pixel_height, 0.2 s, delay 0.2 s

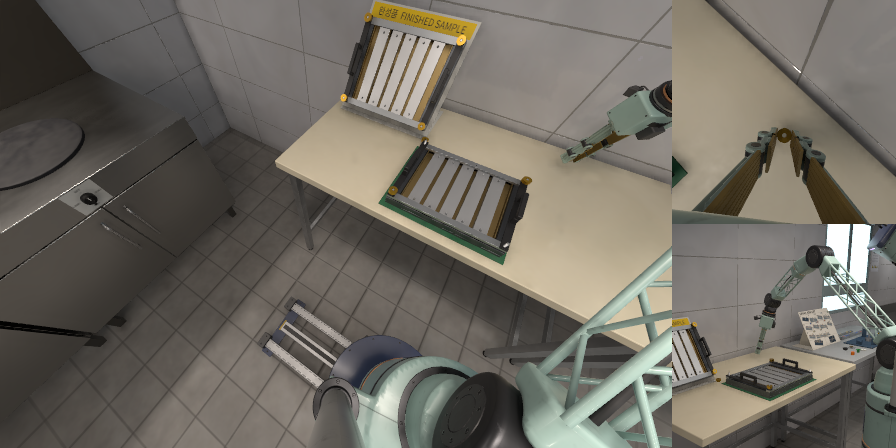R 830 577 623, 0 97 25, 100 -2 6, 27. Base. Camera 634, 0 86 51, 100 0 0

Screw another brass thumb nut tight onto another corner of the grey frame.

R568164081498449502489 B500500500
